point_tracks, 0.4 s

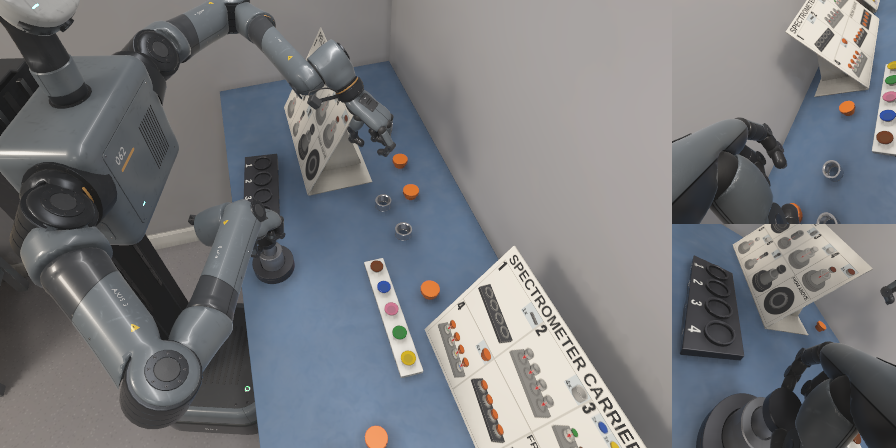R -160 44 1080, 11 62 78, 56 -69 47, 22, tips 16 20 108, 26 72 109, 6 45 64, -14 43 57. L 84 -177 1072, 6 62 78, -89 -33 32, 22, tips 18 -19 108, 26 -73 109, 6 -44 75, -13 -40 67. Camera 1768, -6 -62 -78
0: (254.8, 209.0, 0.986)
1: (261.8, 247.9, 1.070)
2: (273.0, 235.2, 1.089)
3: (0.016, 0.020, 0.108)
4: (0.026, 0.072, 0.109)
5: (0.006, 0.045, 0.064)
6: (-0.014, 0.043, 0.057)
10: (371.1, 106.0, 0.979)
11: (362.6, 145.5, 1.079)
12: (379.1, 150.4, 1.066)
13: (0.018, -0.019, 0.108)
14: (0.026, -0.073, 0.109)
15: (0.006, -0.044, 0.075)
16: (-0.013, -0.040, 0.067)

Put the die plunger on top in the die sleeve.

0: (254.9, 209.8, 0.988)
1: (263.9, 246.3, 1.075)
2: (271.2, 238.0, 1.088)
3: (0.018, 0.024, 0.107)
4: (0.026, 0.068, 0.108)
6: (-0.013, 0.043, 0.057)
10: (370.9, 105.9, 0.978)
11: (362.4, 145.4, 1.079)
12: (378.9, 150.3, 1.065)
13: (0.018, -0.020, 0.108)
14: (0.027, -0.073, 0.109)
15: (0.006, -0.043, 0.074)
